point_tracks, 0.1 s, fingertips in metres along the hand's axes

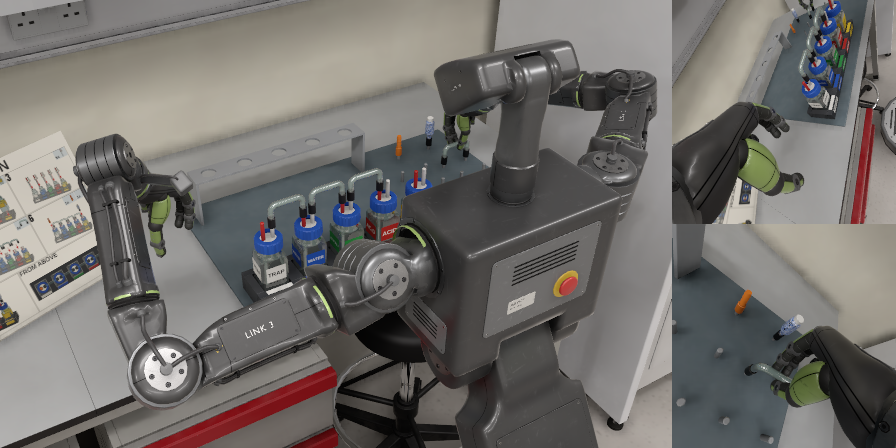R 290 -197 1864, 2 80 60, -49 -52 70, 9, tips 15 33 125, 24 57 126, 6 57 125, -10 40 66, -21 40 59. L -262 17 1238, 1 81 59, -31 56 -76, 60, tips 15 -9 124, 24 -85 125, 6 -85 126, -10 -40 66, -22 -40 59. Base. Camera 1038, -2 -80 -60
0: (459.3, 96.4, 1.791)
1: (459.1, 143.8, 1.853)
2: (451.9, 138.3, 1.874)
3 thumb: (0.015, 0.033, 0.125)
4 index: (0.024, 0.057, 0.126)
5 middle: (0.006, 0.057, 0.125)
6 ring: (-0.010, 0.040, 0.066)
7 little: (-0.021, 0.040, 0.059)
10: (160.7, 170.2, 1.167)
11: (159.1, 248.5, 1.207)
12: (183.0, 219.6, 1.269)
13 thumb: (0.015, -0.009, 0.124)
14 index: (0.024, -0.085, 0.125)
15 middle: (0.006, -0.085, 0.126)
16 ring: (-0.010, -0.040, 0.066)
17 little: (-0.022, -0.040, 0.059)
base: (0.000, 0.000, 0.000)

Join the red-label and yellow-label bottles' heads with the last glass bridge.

0: (459.3, 96.4, 1.791)
1: (458.0, 142.9, 1.857)
2: (453.0, 139.2, 1.871)
3 thumb: (0.016, 0.046, 0.121)
4 index: (0.023, 0.053, 0.124)
5 middle: (0.006, 0.052, 0.123)
6 ring: (-0.010, 0.040, 0.063)
7 little: (-0.021, 0.040, 0.056)
10: (160.7, 170.1, 1.167)
11: (159.2, 248.4, 1.207)
12: (183.1, 219.5, 1.269)
13 thumb: (0.016, -0.009, 0.124)
16 ring: (-0.010, -0.040, 0.065)
17 little: (-0.021, -0.040, 0.059)
